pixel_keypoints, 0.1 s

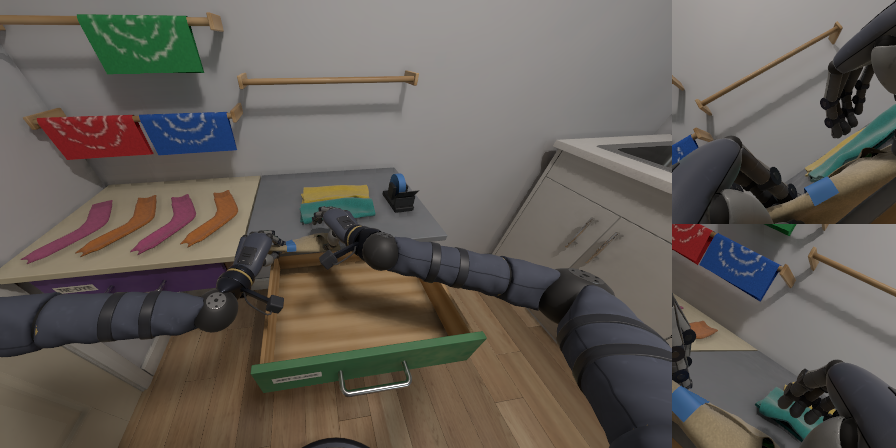R -40 26 614, -40 34 85, -35 -92 20, 58, tips 15 10 125, 21 83 125, 4 83 125, -13 84 122, -27 86 109. L -153 59 593, 19 3 98, -10 99 -1, 6, tips 17 -33 126, 24 -55 127, 4 -52 127, -12 -48 120, -27 -49 109. Base. Head 0 39. Camera 1256, 0 -78 -63

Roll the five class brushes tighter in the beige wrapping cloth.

R504496491488533498480498490t500506500i500497500m500499500r500494500l500494500 L417537500441537500442526500t500473490i495518493m501510495r500500501l500500500 B500500500
